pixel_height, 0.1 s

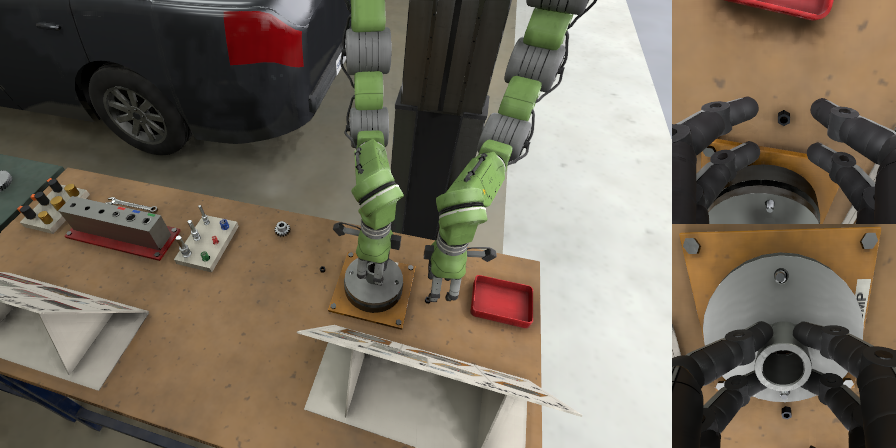R 53 805 545, 0 100 0, 29 0 96, 13, tips 19 -15 146, 18 14 146, -18 15 146, -18 -16 146. L 199 813 506, 0 100 0, -12 0 -99, 36, tips 18 26 147, 18 -26 147, -18 -26 146, -18 26 147. Base. Camera 885, -3 76 65, 100 4 0

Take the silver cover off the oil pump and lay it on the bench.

R373264100500500500487t499512495i500484493m500483493r500516493 L439284073500500500501t500500500i500500500m500500500r500500500 B500500500
